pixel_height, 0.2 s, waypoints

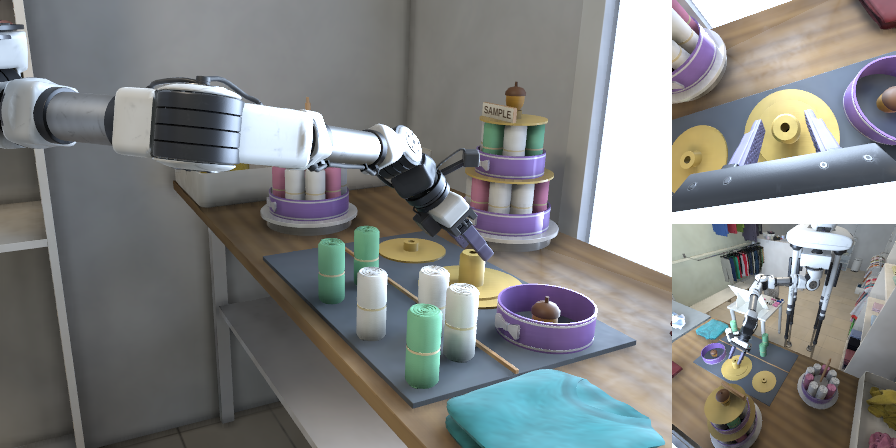R 228 367 1014, 63 75 22, 35 -1 -94, 56. Base. Camera 449, 0 31 95, 100 0 0

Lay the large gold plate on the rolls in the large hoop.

R471257061 B500500500
